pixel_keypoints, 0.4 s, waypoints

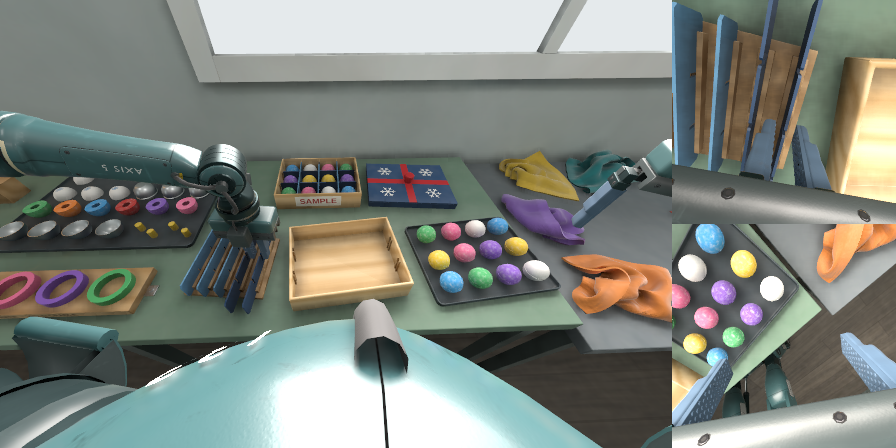R 428 13 322, 0 68 74, 88 35 -32, 110. L -167 61 487, -1 67 74, 100 5 -3, 19. Base. Head 8 48. Camera 461, 0 -67 -74

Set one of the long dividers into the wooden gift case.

R884401501 L409492527 B500500500
